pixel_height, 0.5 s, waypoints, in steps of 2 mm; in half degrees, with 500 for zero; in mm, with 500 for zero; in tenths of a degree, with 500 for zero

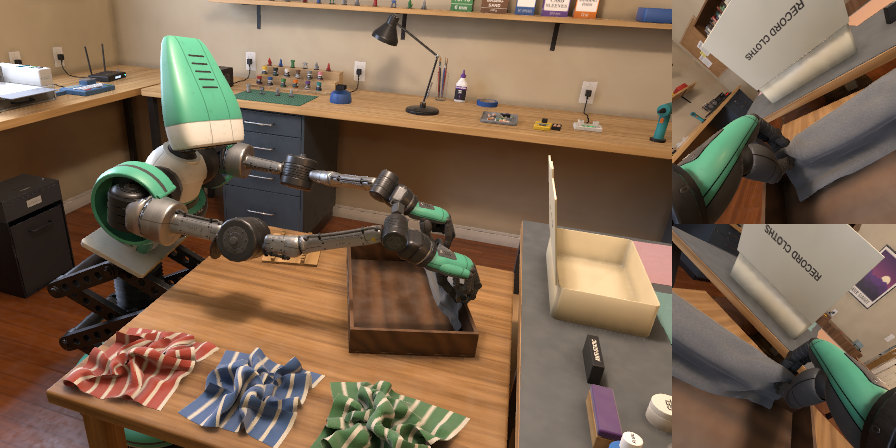R 295 600 951, 30 96 0, 96 -30 0, 1, tips 17 40 123, 23 56 125, 6 55 124, -10 43 56, -22 42 51. L 294 599 1180, 29 96 -1, -96 29 1, 0, tips 17 -40 124, 23 -55 126, 7 -52 125, -10 -43 56, -22 -42 51. Base. Camera 1425, 2 42 91, 100 -4 0

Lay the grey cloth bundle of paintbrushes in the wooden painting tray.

R450302405500500508499t501521491i497487495m499490495r500499500l501499501 L431252405501500507500t501477490i497514494m498510495r500500500l500500500 B500500500
